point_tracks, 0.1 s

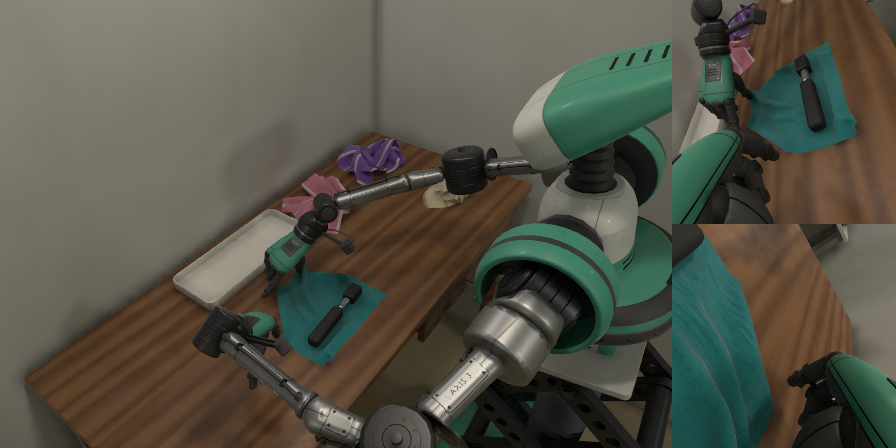R -131 140 1283, -24 62 75, -67 45 -59, 71, tips 15 -12 123, 15 104 124, 6 44 74, -10 40 66, -22 39 60. L -137 258 1020, 3 78 63, -28 61 -74, 72, tips 15 12 123, 15 -106 123, 6 -43 75, -10 -41 66, -21 -39 60. Base. Camera 1708, -4 -78 -62
0: (289.9, 252.1, 1.193)
1: (294.4, 271.1, 1.310)
2: (267.2, 290.4, 1.256)
3: (0.015, -0.012, 0.123)
4: (0.015, 0.104, 0.124)
5: (0.006, 0.044, 0.074)
6: (-0.010, 0.040, 0.066)
7: (-0.022, 0.039, 0.060)
10: (256.8, 314.8, 0.945)
11: (254.9, 375.8, 0.986)
12: (273.0, 337.8, 1.054)
13: (0.015, 0.012, 0.123)
14: (0.015, -0.106, 0.123)
15: (0.006, -0.043, 0.075)
16: (-0.010, -0.041, 0.066)
17: (-0.021, -0.039, 0.060)
base: (0.000, 0.000, 0.000)

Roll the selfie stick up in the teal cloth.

0: (289.8, 250.9, 1.190)
1: (294.0, 270.2, 1.306)
2: (267.4, 289.1, 1.253)
3: (0.015, -0.010, 0.124)
4: (0.015, 0.101, 0.125)
7: (-0.021, 0.039, 0.060)
10: (258.9, 314.5, 0.946)
11: (257.4, 373.3, 0.991)
12: (274.2, 338.6, 1.053)
13: (0.015, 0.004, 0.125)
14: (0.015, -0.097, 0.125)
